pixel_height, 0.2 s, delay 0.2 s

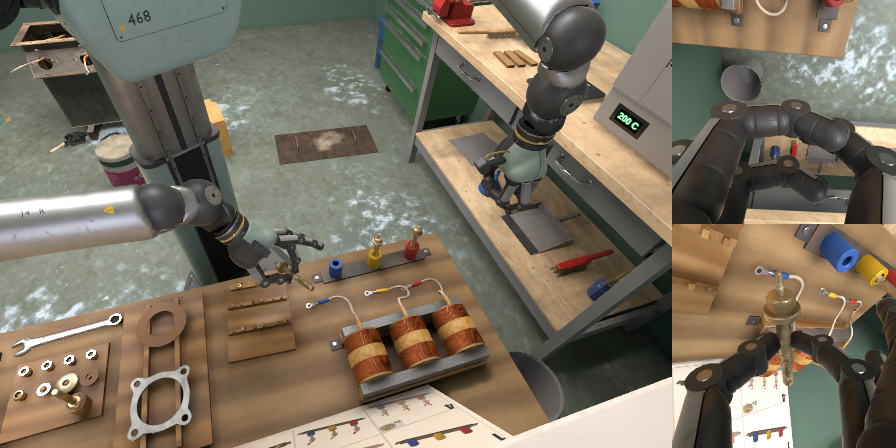R -79 623 389, 57 82 -5, 57 -35 74, 5, tips 0 -12 144, 23 78 145, 0 11 146, -23 78 145. L 331 506 487, 0 100 0, -30 0 96, 18, tips 0 19 129, 23 22 97, 0 -17 131, -23 22 98. Base. Camera 762, 2 77 64, 100 -3 0

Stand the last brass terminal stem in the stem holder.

R293262148552551473495t500519490i500500500m500469482r500500500 L496200256500500500499t500499500i500500501m500500500r500500501 B500500500
